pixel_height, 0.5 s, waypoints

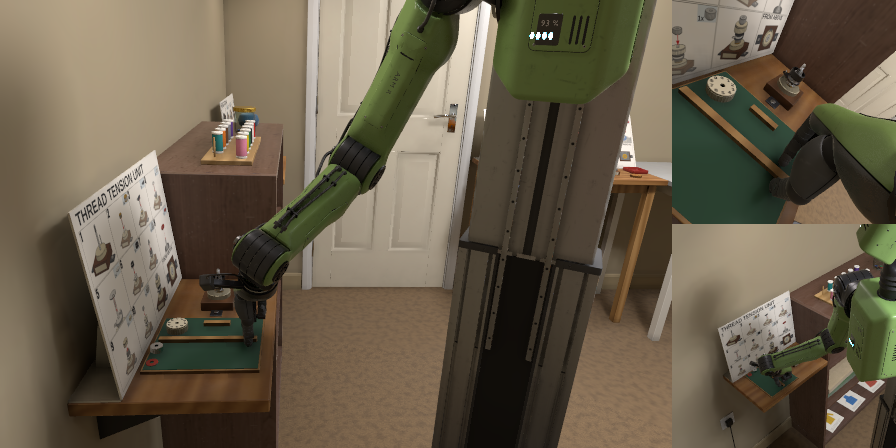R -141 493 770, 0 100 0, -25 0 97, 8, tips 15 30 124, 15 63 126, 6 43 74, -10 40 66. Base. Camera 516, 1 34 94, 100 -4 0

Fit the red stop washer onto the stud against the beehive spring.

R246333023500500500492t500503500i502489500m500500499r500500500 B500500500
